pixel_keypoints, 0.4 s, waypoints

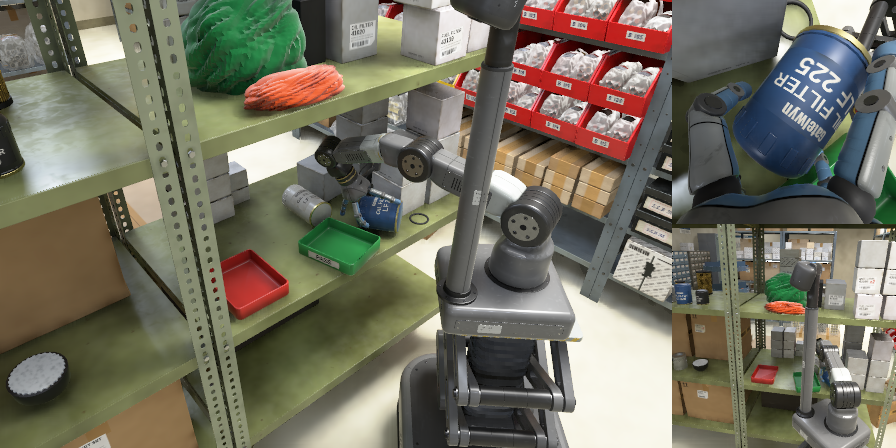R 102 -39 1471, 52 67 53, -32 73 -61, 92, tips 0 -52 123, 96 0 108, 0 53 123, -96 0 109. Camera 861, 0 -82 -57

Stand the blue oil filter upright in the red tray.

R513435499538460498529498502t500502500i498500501m500486499r501500501
